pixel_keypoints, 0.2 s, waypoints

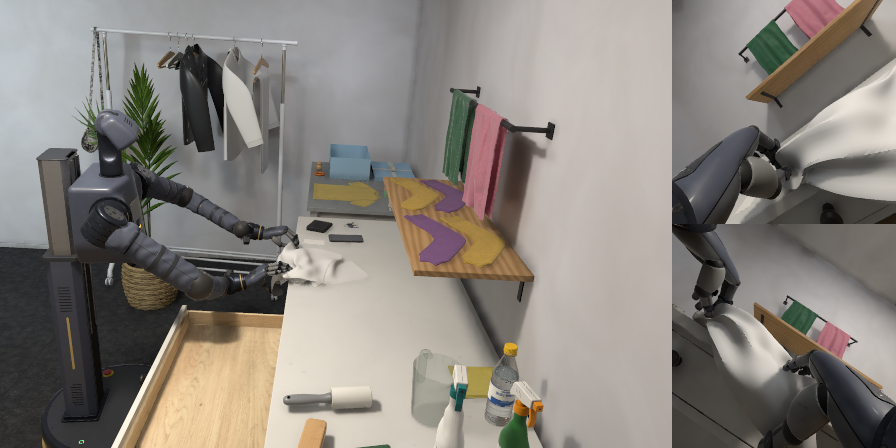R -206 212 2144, 86 39 34, 48 -85 -22, 96, tips 15 -12 123, 21 98 126, 4 106 125, -13 107 122, -28 105 102. L -173 98 2313, 67 69 27, -74 63 24, 0, tips 16 -47 121, 21 -61 127, 5 -57 125, -13 -50 122, -28 -53 109. Base. Camera 1042, 6 -93 -35

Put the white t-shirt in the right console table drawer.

R417565500439599499452565500t500504501i499496501m500497500r500497500l501497501 L437504500455536500459532500t506468479i498530486m500513494r500500500l500500500 B500500500
